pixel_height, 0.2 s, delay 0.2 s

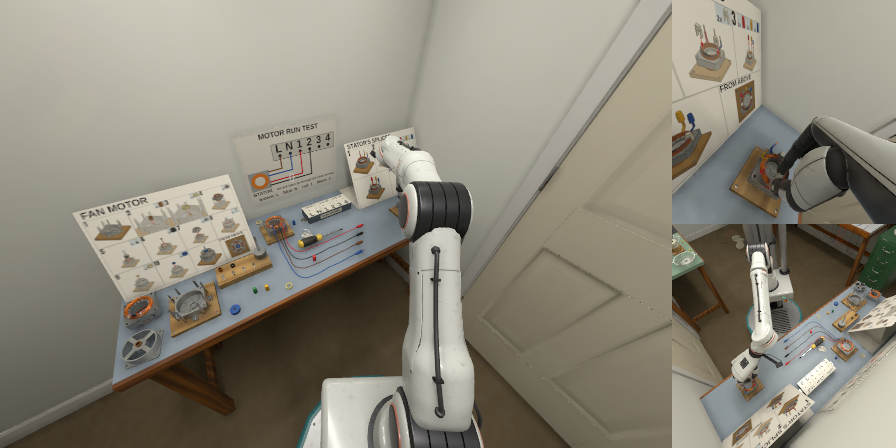R 304 567 789, 6 100 2, 87 -6 50, 0, tips 22 52 176, 23 79 178, 9 64 89, -15 61 79, -31 60 72. Base. Head -1 42. Camera 665, 0 67 74, 100 0 0

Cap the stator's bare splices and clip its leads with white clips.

R405199090500500500501t502515495i502486495m500500500r500500500l501499501 B500500500
